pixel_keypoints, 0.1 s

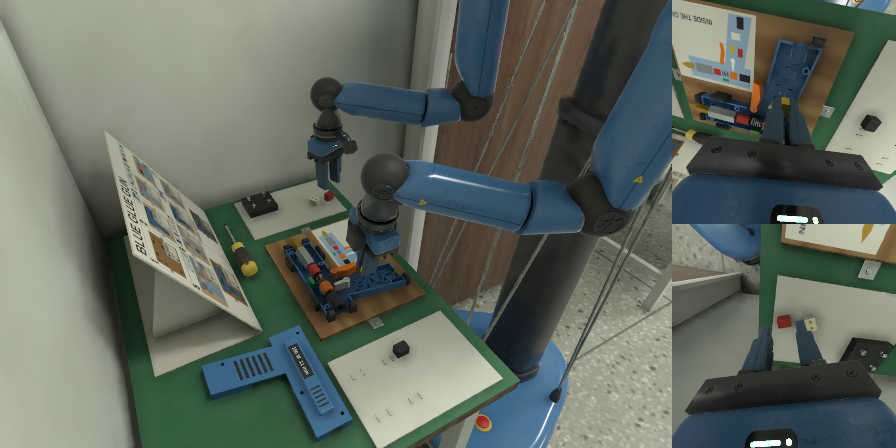R -18 -111 1088, 1 78 62, -69 46 -57, 34. L 58 78 820, -7 67 74, 46 68 -57, 10. Base. Camera 1432, -1 -78 -62

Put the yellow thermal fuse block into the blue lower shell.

R491370500 L531501533525568534519554529 B500500500
